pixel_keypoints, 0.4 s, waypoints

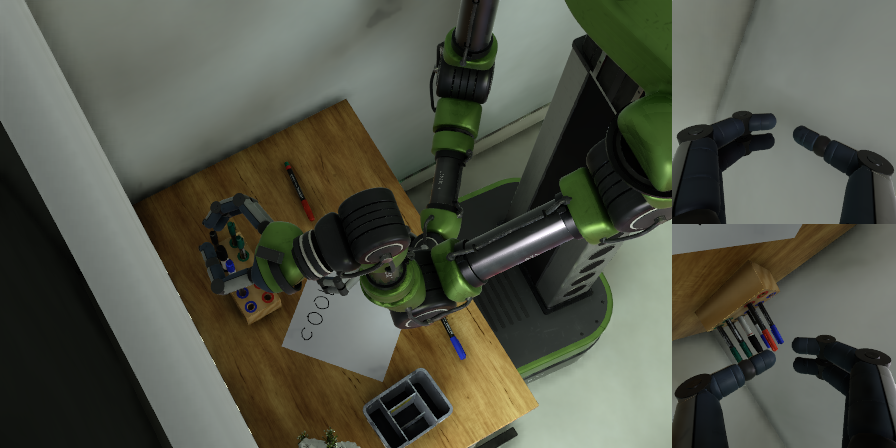R -42 92 1922, -92 37 12, 19 69 -70, 16, tips 0 -17 129, 12 16 131, -12 16 131. L -171 13 1339, -88 -25 40, -29 96 -4, 17, tips 0 18 130, 12 -16 131, -12 -16 131. Base. Camera 1962, -1 -36 -93

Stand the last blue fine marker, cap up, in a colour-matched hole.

R580560480530598500528611499t500500500i500500500m500500500 L448551500365537500374492500t500500500i500500500m500500500 B499500500
